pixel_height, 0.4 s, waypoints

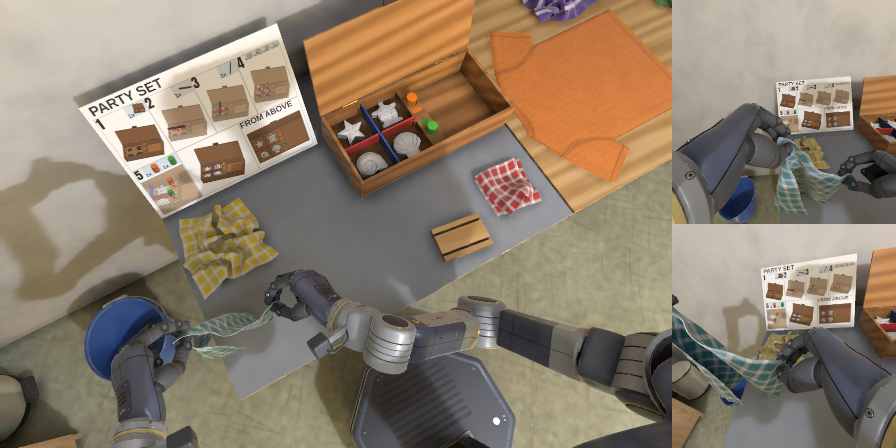R -121 757 103, -71 69 -16, -29 -9 95, 0, tips 16 45 121, 23 56 124, 5 55 123, -10 43 56, -22 42 51. L -234 633 42, 28 77 57, 66 28 -70, 0, tips 16 -43 122, 24 -54 124, 6 -52 124, -10 -43 56, -22 -42 51. Base. Camera 946, -1 95 32, 100 1 0

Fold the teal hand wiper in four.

R281305210507496482500t500504498i500497499m501499499r500500500l500500500 L181344308501509488501t500492497i498504498m500503499r500500500l500500500 B500500500
